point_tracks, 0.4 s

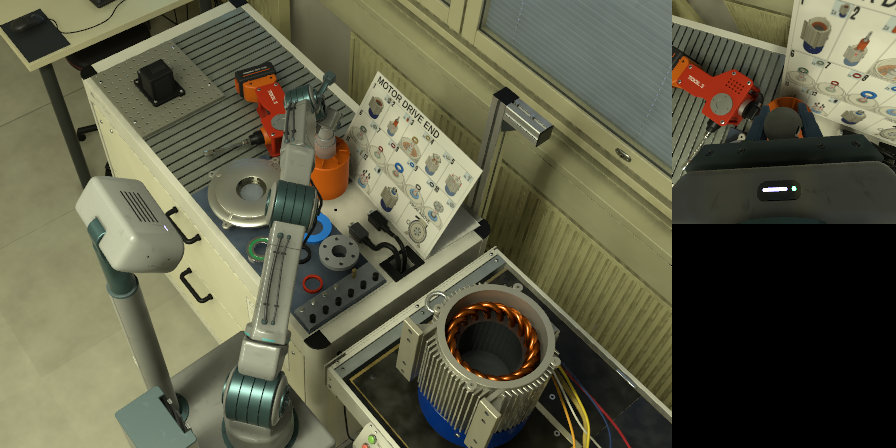R -19 -264 2124, 27 8 96, 87 40 -28, 39. Base. Camera 1798, 2 -59 -81
0: (314.2, 110.7, 2.009)
1: (317.7, 116.4, 2.132)
2: (337.7, 124.8, 2.116)
base: (0.000, 0.000, 0.000)

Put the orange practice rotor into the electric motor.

0: (314.4, 99.9, 1.978)
1: (324.7, 108.9, 2.096)
2: (331.6, 111.8, 2.091)
